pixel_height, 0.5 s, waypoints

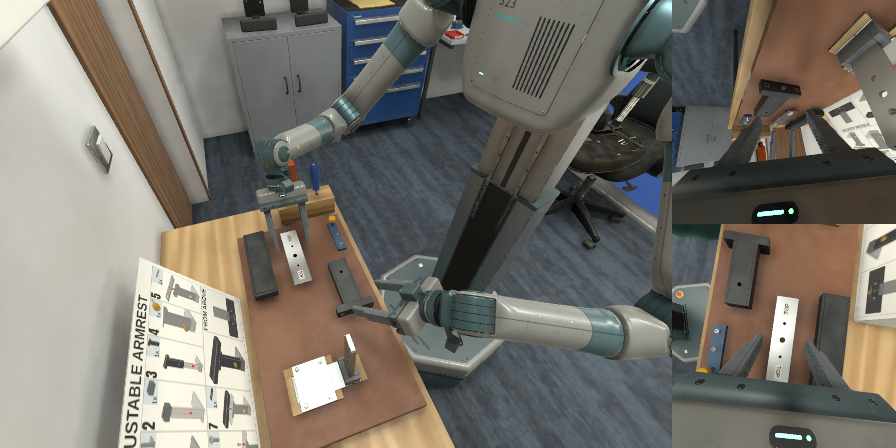R -135 717 593, 11 94 -34, -95 0 -32, 78. L 74 690 394, -63 61 48, -62 -4 -78, 82. Base. Camera 809, -1 74 68, 100 1 0

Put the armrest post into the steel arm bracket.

R291240092 L353282096496555493500
